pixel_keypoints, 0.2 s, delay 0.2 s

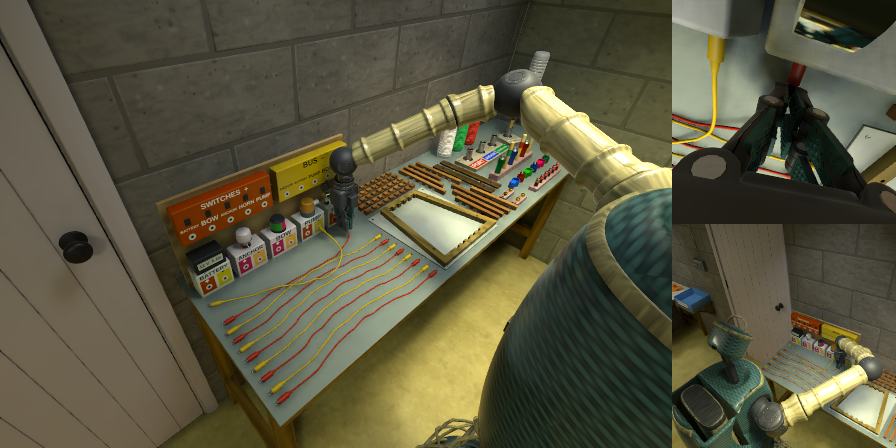R 28 -2 1149, 2 80 60, 74 -42 53, 5. Camera 762, 1 -78 -63

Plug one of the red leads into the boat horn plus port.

R505451505504497508507494504
